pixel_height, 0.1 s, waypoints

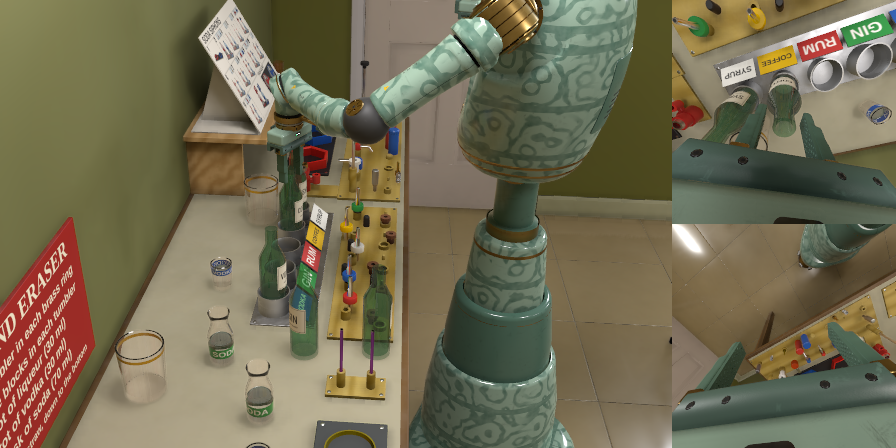R 373 658 2165, 1 100 -1, -41 0 -91, 110. L -100 831 1688, 0 100 0, -57 0 -82, 45. Base. Camera 1011, 0 50 87, 100 -1 0

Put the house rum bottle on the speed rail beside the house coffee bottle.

R468041354501501501500 L291151239500489500500 B500499500
